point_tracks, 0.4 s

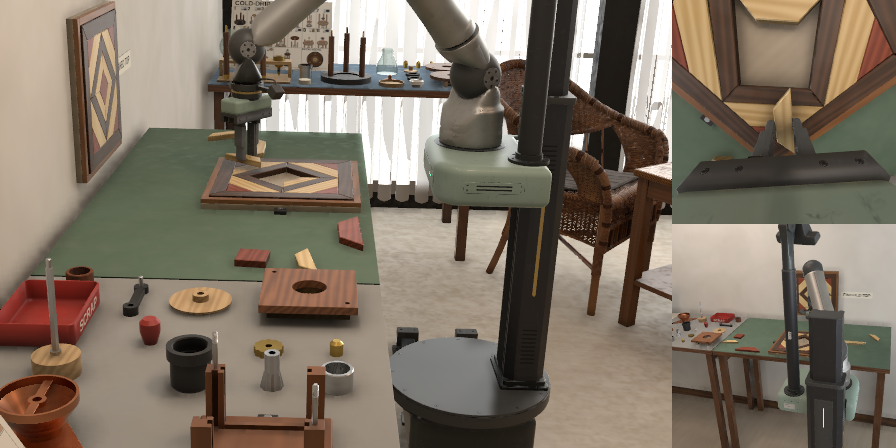R -190 -151 1973, -3 94 33, -60 24 -77, 24. Base. Camera 569, 3 -94 -33
0: (245.7, 95.9, 1.934)
1: (252.6, 149.9, 1.990)
2: (238.6, 153.7, 1.956)
base: (0.000, 0.000, 0.000)

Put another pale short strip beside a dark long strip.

0: (265.1, 105.7, 1.867)
1: (268.7, 162.4, 1.913)
2: (261.3, 164.2, 1.899)
